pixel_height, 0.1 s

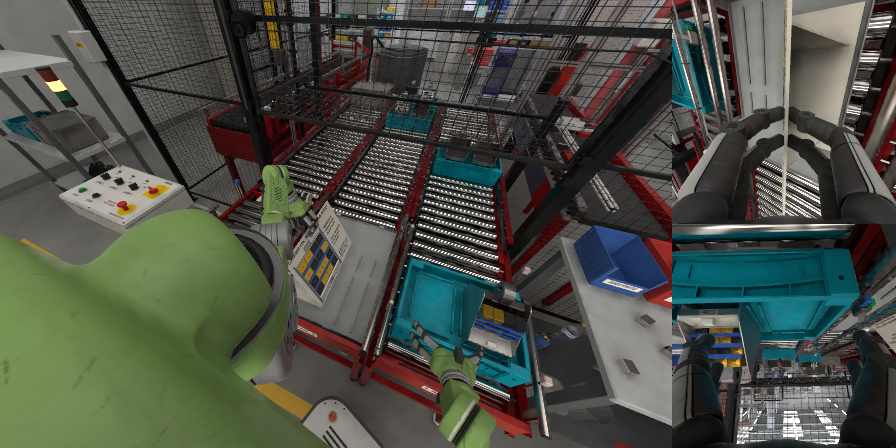R 304 678 199, 31 63 71, -92 0 40, 126, tips 19 -83 142, 18 82 142, -18 83 141, -18 -82 142. L -99 662 605, 43 89 -18, -82 46 34, 0, tips 19 9 146, 18 -5 146, -18 -5 146, -18 9 146. Base. Head 43 46. Camera 896, 0 72 70, 100 0 0

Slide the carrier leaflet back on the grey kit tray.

R444341217t500500500i500500500m500500500r500500500 L308229231499500497501t500492496i500513494m500512494r500488495 B500500500
